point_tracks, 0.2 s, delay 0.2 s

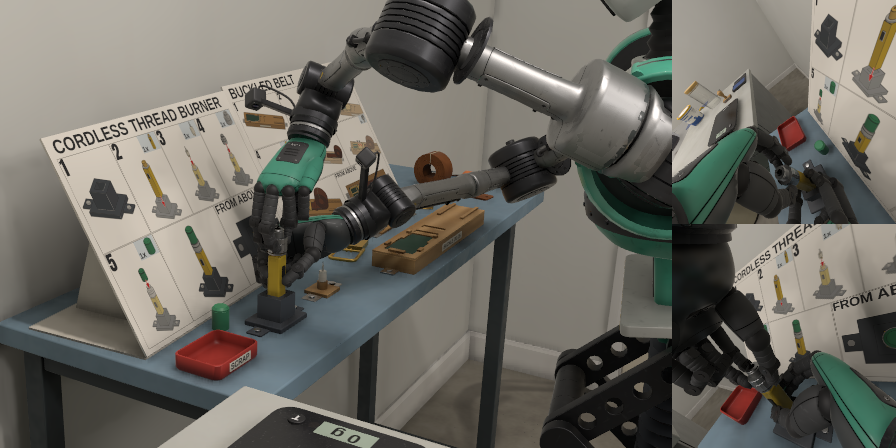R -80 72 1291, -31 66 -68, -94 -12 31, 14, tips 15 32 124, 23 62 125, 6 61 125, -10 43 56, -22 42 51. L -79 20 1270, -3 95 31, 43 -26 86, 25, tips 14 -27 124, 23 -67 125, 6 -66 125, -10 -43 56, -22 -42 51. Camera 530, 3 -95 -31
0: (305.6, 217.6, 1.373)
1: (288.4, 277.1, 1.286)
2: (265.3, 273.6, 1.296)
3: (0.015, 0.032, 0.124)
4: (0.023, 0.062, 0.125)
5: (0.006, 0.061, 0.125)
6: (-0.010, 0.043, 0.056)
7: (-0.022, 0.042, 0.051)
10: (277.6, 151.3, 1.234)
11: (284.1, 233.4, 1.290)
12: (268.2, 242.5, 1.251)
13: (0.014, -0.027, 0.124)
14: (0.023, -0.067, 0.125)
15: (0.006, -0.066, 0.125)
16: (-0.010, -0.043, 0.056)
17: (-0.022, -0.042, 0.051)

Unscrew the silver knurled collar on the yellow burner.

0: (305.7, 218.9, 1.373)
1: (283.7, 277.9, 1.289)
2: (270.2, 275.9, 1.295)
3: (0.014, 0.060, 0.113)
4: (0.021, 0.047, 0.119)
5: (0.005, 0.047, 0.119)
6: (-0.010, 0.044, 0.055)
10: (278.3, 151.1, 1.233)
11: (296.0, 237.0, 1.275)
12: (258.6, 238.7, 1.264)
13: (0.015, -0.023, 0.124)
14: (0.023, -0.069, 0.125)
15: (0.006, -0.070, 0.125)
16: (-0.010, -0.040, 0.060)
17: (-0.021, -0.040, 0.054)
